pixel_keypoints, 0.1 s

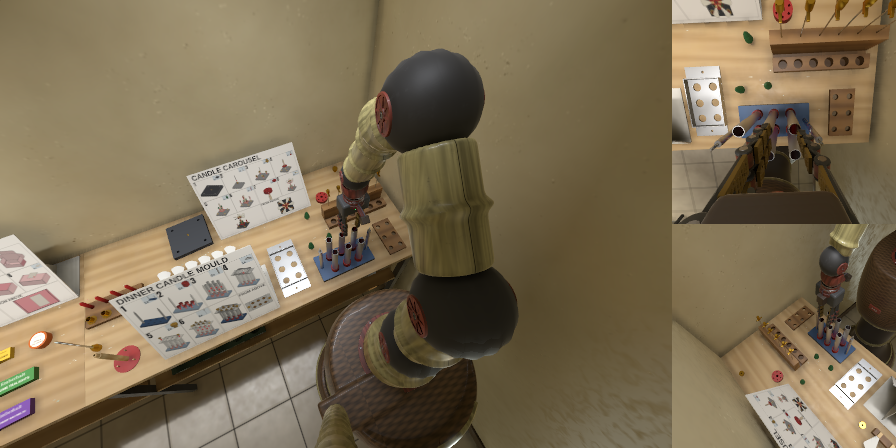R 51 6 952, 0 49 87, 90 -37 21, 42. Base. Camera 1853, 0 -50 -87

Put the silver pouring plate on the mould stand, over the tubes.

R497479483485514480510498489 B500500500
